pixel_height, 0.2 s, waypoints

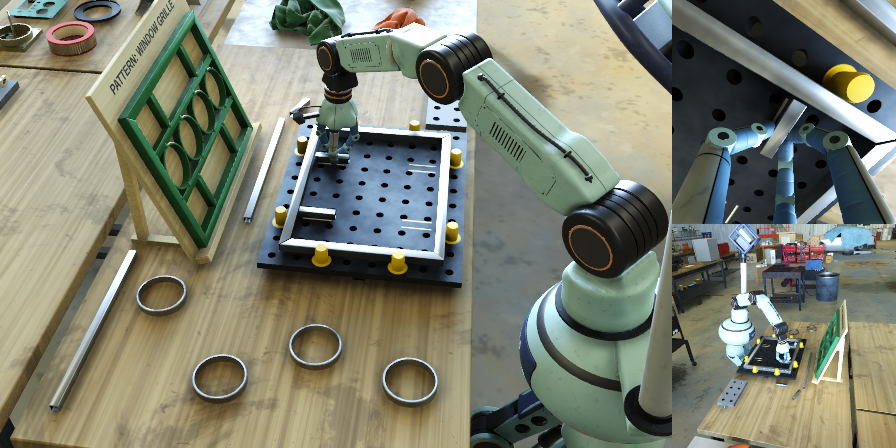R -8 1043 1409, -4 100 -2, 14 3 99, 11, tips 0 -20 146, 8 6 143, -8 6 143. Base. Camera 1098, 0 67 75, 100 1 0

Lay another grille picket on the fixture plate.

R334153055500500500489t500519490i502487497m498487497
